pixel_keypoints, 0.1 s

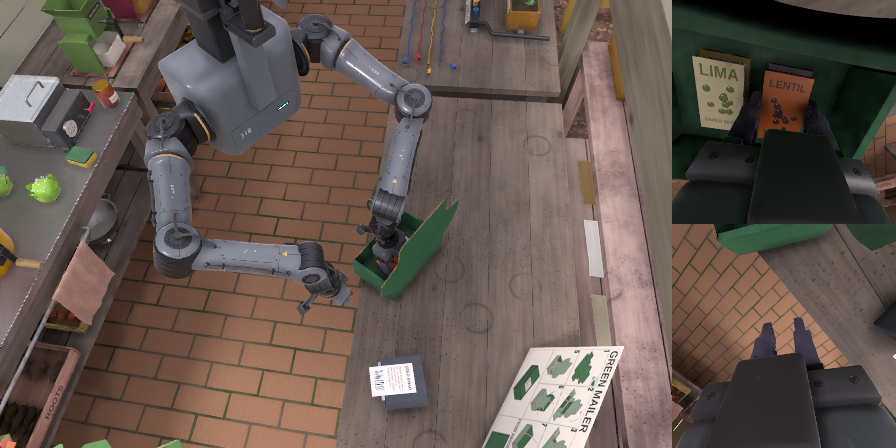R 15 199 1384, 26 34 91, 74 53 -41, 26. L 176 120 1524, 22 61 76, -65 67 -35, 54. Base. Camera 1408, -9 -53 -85

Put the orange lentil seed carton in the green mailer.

R493591500 L551525505548574503565544506 B500500500
